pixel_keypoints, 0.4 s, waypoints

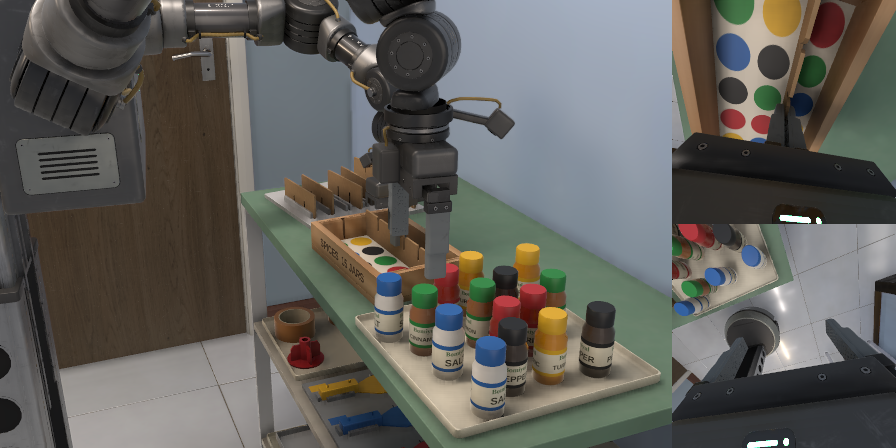R 87 22 826, 2 93 36, 23 35 -91, 110. L 115 26 1410, 3 93 37, 91 -17 37, 2. Base. Camera 1375, -2 -93 -36

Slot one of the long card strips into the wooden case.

R581369501 L561429501569518502552522499 B500500500
